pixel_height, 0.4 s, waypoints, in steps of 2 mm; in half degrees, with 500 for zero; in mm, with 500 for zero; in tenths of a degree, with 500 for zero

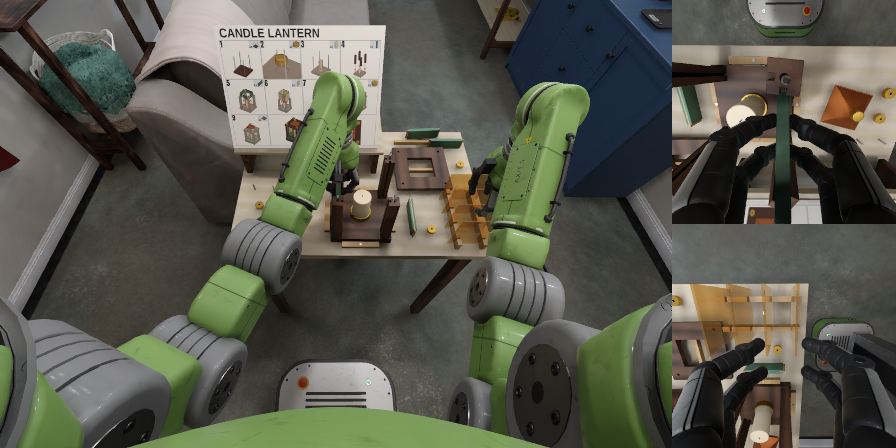R 344 573 395, 0 100 0, 1 0 -100, 40, tips 19 -28 147, 18 28 147, -18 28 147, -18 -28 147. L 4 600 461, 0 100 -1, -100 0 3, 7, tips 18 10 146, 18 -13 146, -18 -6 145, -18 5 144. Base. Camera 1558, 0 87 50, 100 0 0

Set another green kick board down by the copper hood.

R482199492500500500499i500500500m500500500r500500500 L331172507500520500493t500490496i498516493m500512494r500490495 B501500500
